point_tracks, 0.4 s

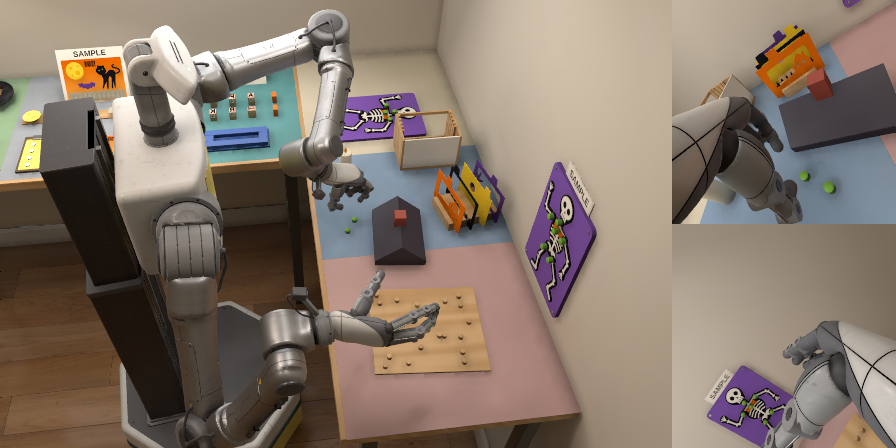R 124 123 1145, 68 -56 47, 73 51 -45, 104, tips 9 -10 133, 25 112 135, 7 113 135, -11 113 131. L 36 -48 1593, 6 63 77, -90 37 -22, 23, tips 15 -23 122, 17 -78 123, 7 -47 80, -10 -43 71. Base. Camera 1233, 0 -66 -75
0: (359.7, 334.5, 1.089)
1: (377.8, 272.7, 1.173)
2: (431.4, 311.1, 1.117)
3: (0.009, -0.010, 0.133)
4: (0.025, 0.112, 0.135)
5: (0.007, 0.113, 0.135)
6: (-0.011, 0.113, 0.131)
10: (347.2, 170.5, 1.500)
11: (341.7, 206.9, 1.588)
12: (357.3, 200.7, 1.598)
13: (0.015, -0.023, 0.122)
14: (0.017, -0.078, 0.123)
15: (0.007, -0.047, 0.080)
16: (-0.010, -0.043, 0.071)
base: (0.000, 0.000, 0.000)

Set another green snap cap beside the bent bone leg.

0: (359.8, 334.1, 1.089)
1: (377.8, 272.3, 1.173)
2: (431.5, 310.5, 1.117)
10: (344.0, 191.3, 1.517)
11: (338.9, 226.6, 1.604)
12: (354.3, 220.4, 1.614)
13: (0.016, -0.023, 0.122)
16: (-0.010, -0.043, 0.070)
